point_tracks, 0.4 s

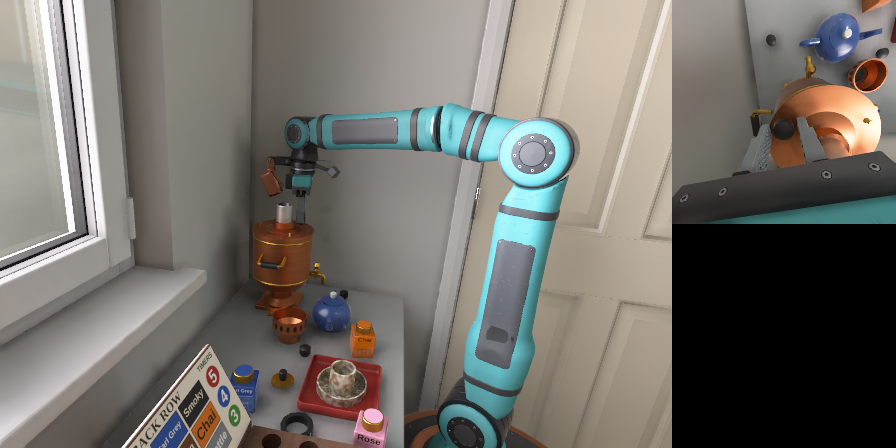R -96 -21 1091, -8 95 30, 1 31 -95, 35. Camera 558, 8 -95 -30
0: (302.1, 172.1, 1.054)
1: (300.5, 212.5, 1.117)
2: (299.1, 218.2, 1.065)

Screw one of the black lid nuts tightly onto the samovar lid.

0: (302.2, 171.6, 1.053)
1: (291.8, 212.8, 1.103)
2: (308.0, 217.0, 1.077)
